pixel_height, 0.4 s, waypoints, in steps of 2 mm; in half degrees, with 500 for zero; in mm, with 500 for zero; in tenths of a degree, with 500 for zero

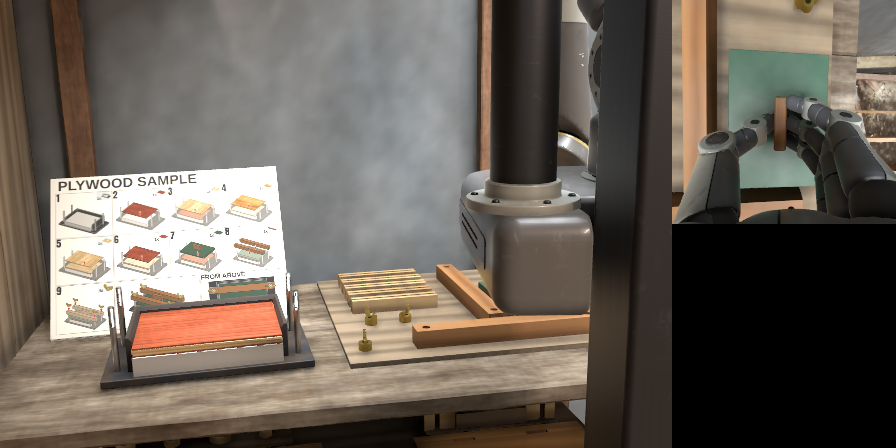R 367 384 1239, 1 91 41, 99 -6 11, 10, tips 0 -23 175, 30 10 178, 0 10 178, -30 10 177. Base. Camera 1265, -1 21 98, 100 3 0

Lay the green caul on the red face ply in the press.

R538256461499494500490t500525489i500486493m500486493r500487494 B500500500
